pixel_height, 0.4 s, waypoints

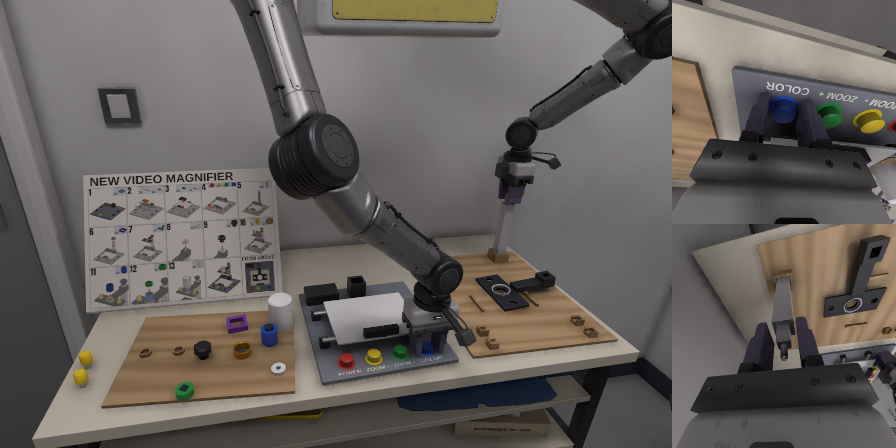R 476 382 1050, 0 100 0, 18 0 -98, 30. L 187 557 656, 0 100 0, -97 0 -23, 36. Base. Camera 584, 0 41 91, 100 -1 0

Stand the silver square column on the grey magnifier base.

R508197197500500500479 L425344027500500500500 B500500500
